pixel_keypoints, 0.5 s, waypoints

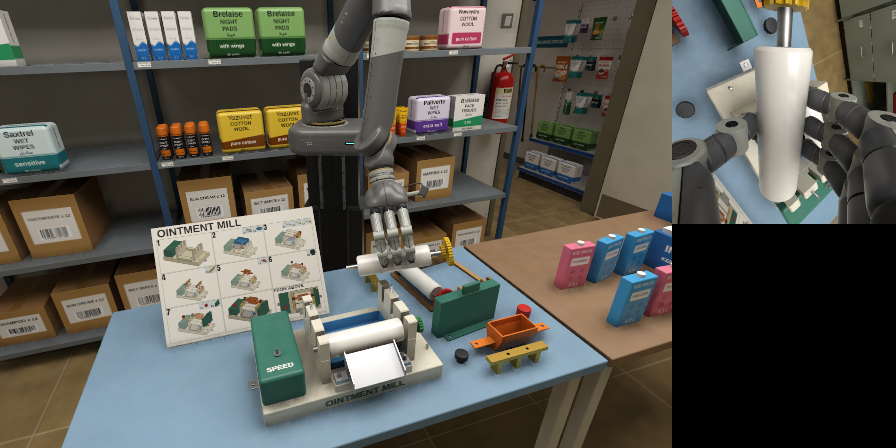R 141 73 861, 17 98 -12, -14 -10 -98, 42, tips 0 -37 175, 30 28 178, 0 29 178, -30 29 178. Base. Camera 664, -3 -90 -43

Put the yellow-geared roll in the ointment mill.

R512513454522593420526588436t500531489i500483495m500482495r500482495 B500500500
